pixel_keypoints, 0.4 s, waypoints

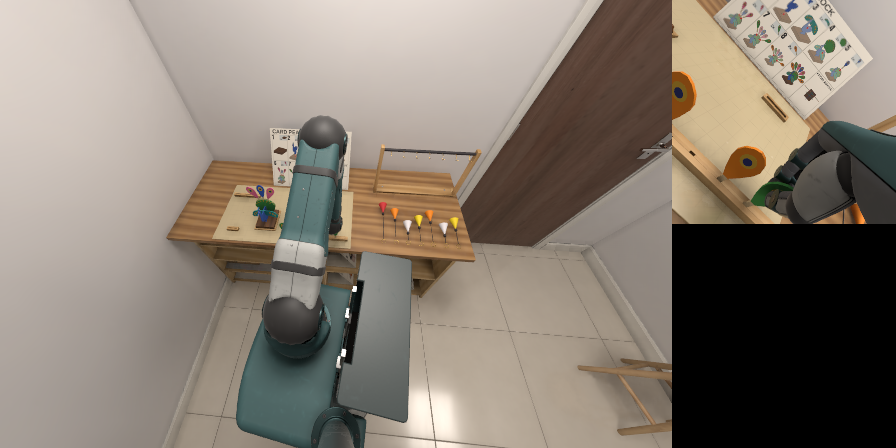R -6 23 1019, 8 57 82, 8 -82 56, 0, tips 15 38 124, 20 51 125, 4 52 125. Base. Head -78 54. Camera 1718, 0 -58 -81

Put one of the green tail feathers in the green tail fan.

R494466476495495481496488480t501511496i499491496m500497498 B500500500
